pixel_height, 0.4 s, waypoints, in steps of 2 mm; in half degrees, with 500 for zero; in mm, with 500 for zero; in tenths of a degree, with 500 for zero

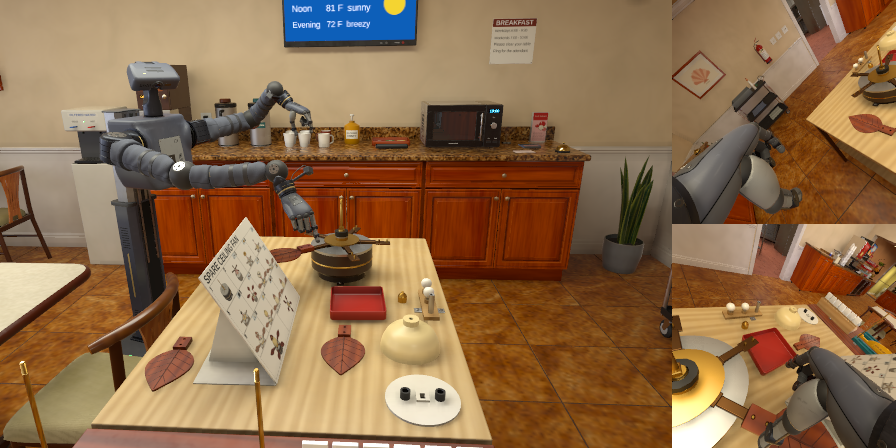R -92 495 1381, 16 98 10, 53 0 -85, 70, tips 15 -12 123, 16 102 125, 6 44 75, -10 40 66, -22 38 59. L -144 260 2041, 16 98 -6, -92 17 35, 37, tips 15 -11 124, 15 -82 125, 7 -43 74, -10 -40 66, -22 -39 60. Base. Camera 1437, 0 32 95, 100 1 0

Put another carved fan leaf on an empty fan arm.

R306221492495493506481t500514501i499488500m501499500r500500500l500500500 L302131588500500500501t500500500i500500500m500500500r500500500l500500500 B500500500
